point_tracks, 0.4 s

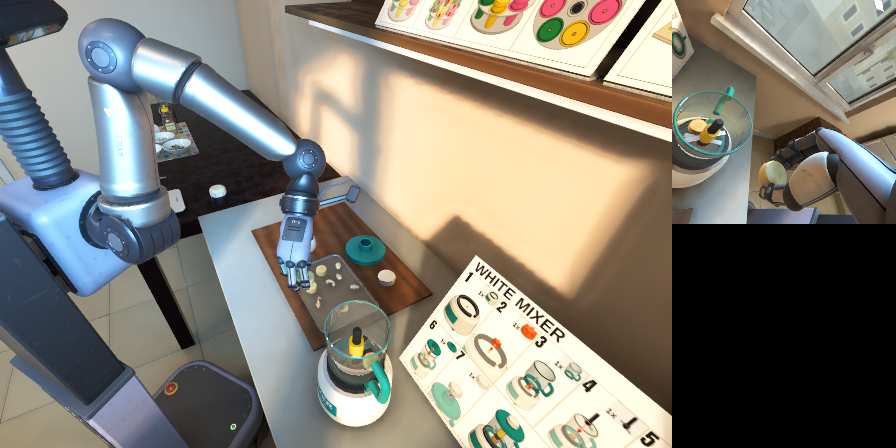R -56 96 579, 1 77 63, -20 62 -76, 20, tips 12 16 105, 21 48 106, 5 49 106, -8 36 47. Base. Camera 726, -1 -78 -62
0: (296.8, 224.9, 0.502)
1: (305.5, 269.9, 0.594)
2: (299.3, 287.1, 0.564)
3: (0.012, 0.016, 0.105)
4: (0.021, 0.048, 0.106)
5: (0.005, 0.049, 0.106)
6: (-0.008, 0.036, 0.047)
base: (0.000, 0.000, 0.000)

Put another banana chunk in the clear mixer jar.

0: (354.1, 235.4, 0.451)
1: (353.7, 287.2, 0.535)
2: (350.2, 299.2, 0.517)
3: (0.014, 0.033, 0.101)
4: (0.019, 0.039, 0.103)
5: (0.005, 0.042, 0.103)
6: (-0.008, 0.035, 0.048)
base: (0.000, 0.000, 0.001)
